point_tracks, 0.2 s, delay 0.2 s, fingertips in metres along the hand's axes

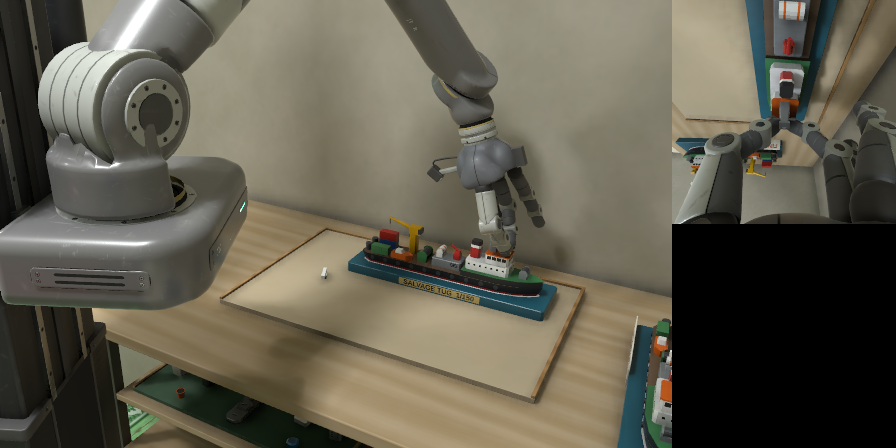R 288 26 1110, 30 93 20, 49 -33 81, 5, tips 0 -16 175, 30 99 175, 0 13 178, -30 99 175. Base. Camera 567, 1 -92 -39
0: (487.7, 171.1, 1.086)
1: (503.2, 241.1, 1.100)
2: (507.4, 235.9, 1.121)
3 thumb: (0.000, -0.016, 0.175)
4 index: (0.030, 0.099, 0.175)
5 middle: (0.000, 0.013, 0.178)
6 ring: (-0.030, 0.099, 0.175)
base: (0.000, 0.000, 0.000)

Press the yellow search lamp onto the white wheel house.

0: (488.2, 166.8, 1.084)
1: (503.6, 237.2, 1.097)
2: (507.9, 231.8, 1.118)
3 thumb: (0.000, -0.016, 0.174)
4 index: (0.030, 0.098, 0.175)
5 middle: (0.000, 0.014, 0.177)
6 ring: (-0.030, 0.097, 0.176)
